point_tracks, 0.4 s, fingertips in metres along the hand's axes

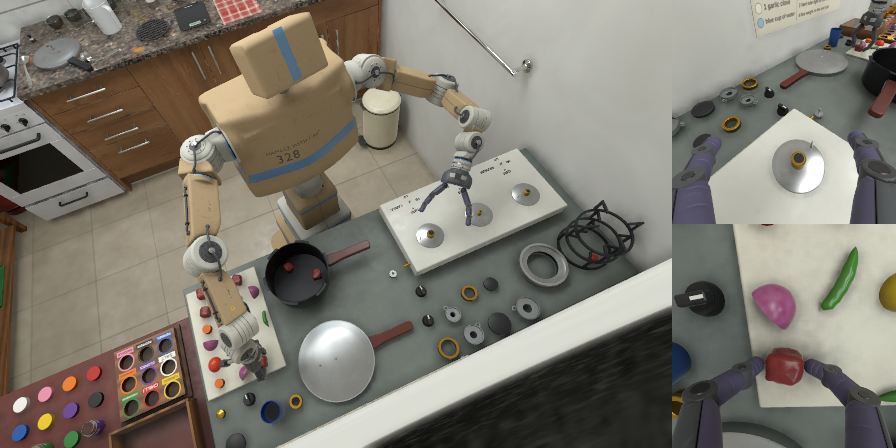R -235 437 1085, 7 52 85, -27 -81 52, 41, tips 0 -29 146, 0 29 146. L 350 -30 1099, -27 95 13, -92 -30 24, 126, tips 0 75 146, 0 -74 147. Base. Camera 1970, -8 -46 -88
0: (250.0, 353.7, 0.983)
1: (262.3, 371.1, 1.069)
2: (259.3, 351.5, 1.100)
3 thumb: (0.000, -0.029, 0.146)
4 index: (0.000, 0.029, 0.146)
10: (456.3, 177.3, 1.084)
11: (421.8, 207.1, 1.117)
12: (467.5, 220.5, 1.081)
13 thumb: (0.000, 0.075, 0.146)
14 index: (0.000, -0.074, 0.147)
base: (0.000, 0.000, 0.000)

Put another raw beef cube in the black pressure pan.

0: (250.0, 353.7, 0.983)
1: (261.8, 367.5, 1.074)
2: (259.8, 354.9, 1.095)
3 thumb: (0.000, -0.024, 0.146)
4 index: (0.000, 0.022, 0.146)
10: (456.4, 177.4, 1.084)
11: (421.9, 207.2, 1.117)
12: (467.5, 220.5, 1.081)
